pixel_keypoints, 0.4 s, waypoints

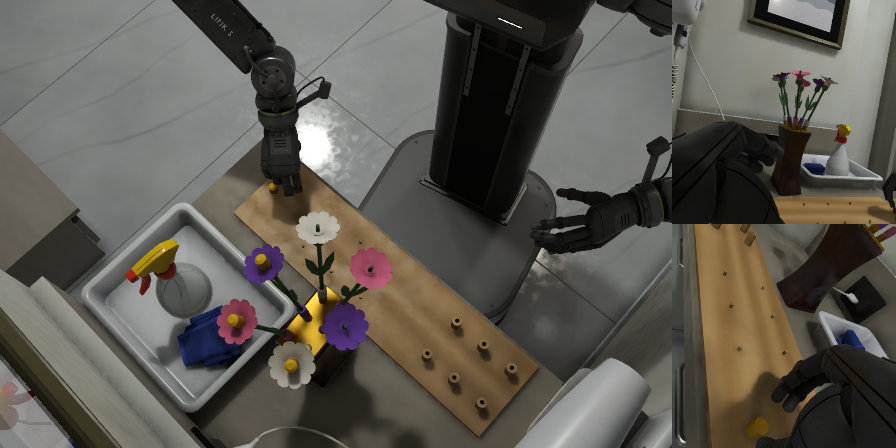R -72 -82 1244, 6 38 92, 1 92 -38, 29, tips 13 18 104, 20 60 105, 5 60 105, -8 34 55, -18 33 50. L 317 -20 1055, -79 -10 60, 55 -55 62, 81, tips 13 11 103, 17 -89 104, 3 -90 106, -11 -90 102, -24 -88 86. Base. Camera 1912, -6 -38 -92

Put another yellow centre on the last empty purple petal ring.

R451389520460421517460454519t500501500i500498500m500498500r500500500l501500500 L796491500724452500699507500t500501500i500500500m500500500l500500500 B500500500
